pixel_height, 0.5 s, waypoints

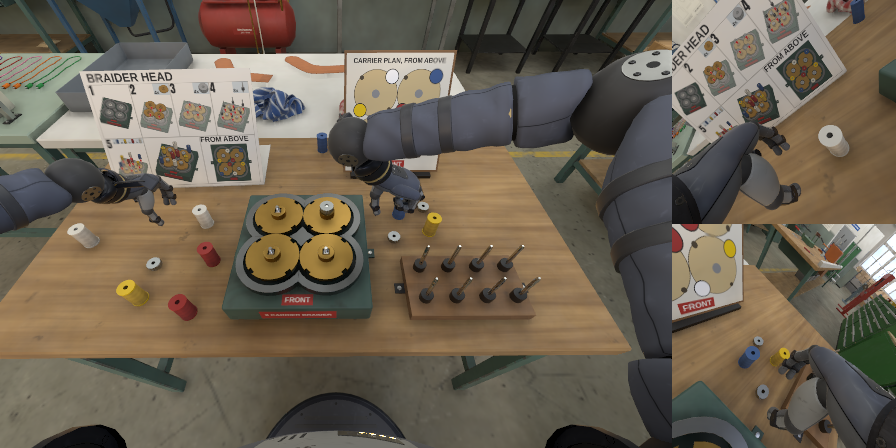R 121 452 403, 0 100 0, 97 0 23, 50, tips 15 14 124, 24 79 125, 6 80 125, -10 40 66, -22 39 60. L -418 509 444, 0 100 0, 4 0 -100, 50, tips 15 -14 124, 24 -79 126, 6 -79 125, -10 -40 66, -21 -39 59. Base. Head 0 52. Camera 570, 0 78 62, 100 0 0

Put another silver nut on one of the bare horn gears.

R394230034500483499499t500500500i500500500m500500500r500500500l500500500 L163209061500500500499t500500500i500499500m500499500r500500500l500500500 B500500500
